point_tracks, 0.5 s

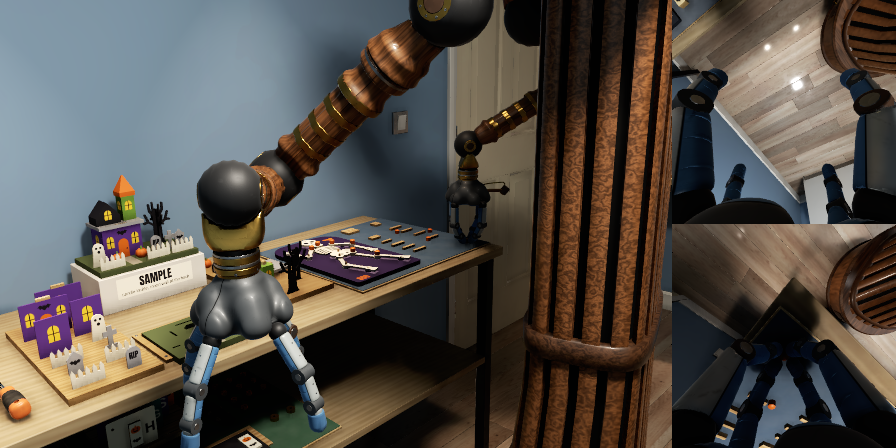R 401 39 1850, 4 97 25, -79 19 -59, 15, tips 0 -16 179, 17 0 179, 0 18 180, -17 0 179. L -117 234 818, 5 97 26, 53 -24 81, 195, tips 0 110 179, 110 0 179, 0 -110 179, -110 0 179. Base. Camera 559, -4 -97 -26
0: (466.5, 197.4, 1.820)
1: (469.8, 234.5, 1.861)
2: (462.2, 236.8, 1.840)
3: (0.000, -0.016, 0.179)
4: (0.017, 0.000, 0.179)
5: (0.000, 0.018, 0.180)
6: (-0.017, 0.000, 0.179)
10: (241.0, 314.0, 0.787)
11: (295.2, 362.1, 0.905)
12: (190.8, 438.4, 0.730)
13: (0.000, 0.110, 0.179)
14: (0.110, 0.000, 0.179)
15: (0.000, -0.110, 0.179)
16: (-0.110, 0.000, 0.179)
base: (0.000, 0.000, 0.000)

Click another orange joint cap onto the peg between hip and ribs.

0: (466.9, 198.3, 1.822)
1: (468.8, 235.8, 1.858)
2: (464.4, 237.2, 1.847)
3: (0.000, -0.008, 0.175)
4: (0.003, -0.001, 0.172)
5: (0.000, 0.005, 0.172)
6: (-0.004, 0.000, 0.172)
10: (241.4, 313.4, 0.787)
11: (295.4, 361.6, 0.905)
12: (191.1, 437.7, 0.731)
